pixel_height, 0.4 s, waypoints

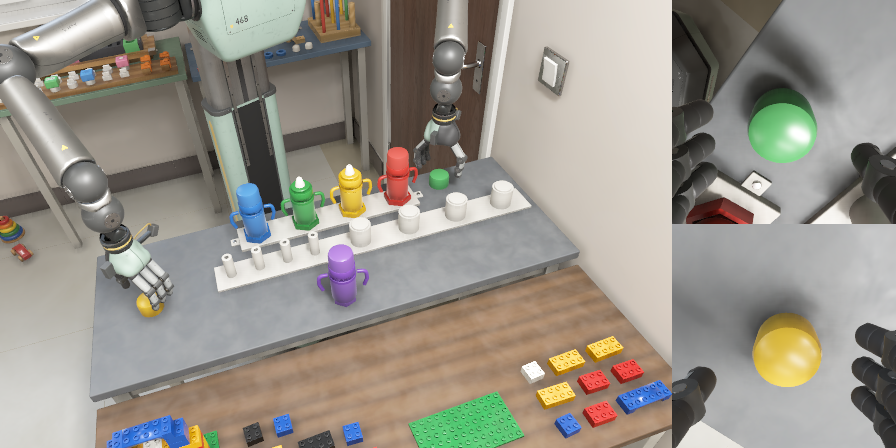R -502 869 754, 0 100 1, 90 0 -44, 89, tips 0 -54 145, 23 53 147, 0 52 147, -23 53 147. L 222 870 1149, 0 100 0, 78 0 -62, 89, tips 0 54 145, 23 -53 146, 0 -53 147, -23 -53 147. Base. Camera 933, -5 68 73, 100 7 0

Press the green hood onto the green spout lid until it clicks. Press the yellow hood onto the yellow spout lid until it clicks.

R145294046500500500484t500510500i500491500m500491500r500491500 L439170046500500500482t500489500i500511500m500509500r500510500 B500500500
